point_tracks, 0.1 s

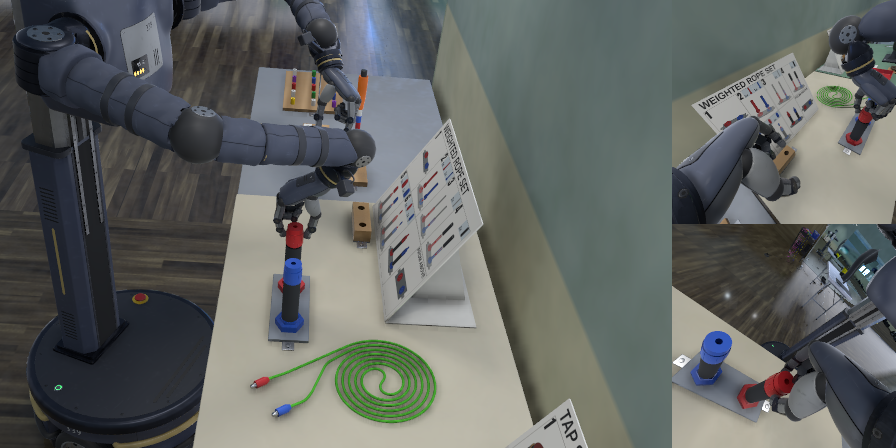R -83 16 1461, -9 81 58, -100 -8 -5, 19, tips 15 22 124, 15 70 126, 7 43 74, -10 40 66, -21 39 59. L -10 -215 1642, -31 94 17, -86 -35 37, 32, tips 14 -14 124, 15 -79 126, 6 -43 74, -10 -40 66, -22 -39 60. Base. Camera 1024, 9 -81 -58
0: (297.4, 180.7, 1.391)
1: (303.4, 231.7, 1.462)
2: (284.0, 230.1, 1.460)
3: (0.015, 0.022, 0.124)
4: (0.015, 0.070, 0.126)
5: (0.007, 0.043, 0.074)
6: (-0.010, 0.040, 0.066)
7: (-0.021, 0.039, 0.059)
10: (347.2, 76.6, 1.623)
11: (320.7, 124.6, 1.652)
12: (340.5, 131.6, 1.633)
13: (0.014, -0.014, 0.124)
14: (0.015, -0.079, 0.126)
15: (0.006, -0.043, 0.074)
16: (-0.010, -0.040, 0.066)
17: (-0.022, -0.039, 0.060)
base: (0.000, 0.000, 0.000)

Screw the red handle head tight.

0: (297.5, 180.8, 1.391)
1: (299.8, 231.7, 1.461)
2: (288.1, 230.9, 1.459)
3: (0.015, 0.027, 0.123)
4: (0.016, 0.063, 0.124)
10: (347.3, 76.8, 1.622)
11: (320.9, 124.8, 1.652)
12: (340.6, 131.7, 1.633)
13: (0.015, -0.014, 0.124)
16: (-0.010, -0.041, 0.066)
17: (-0.021, -0.039, 0.060)
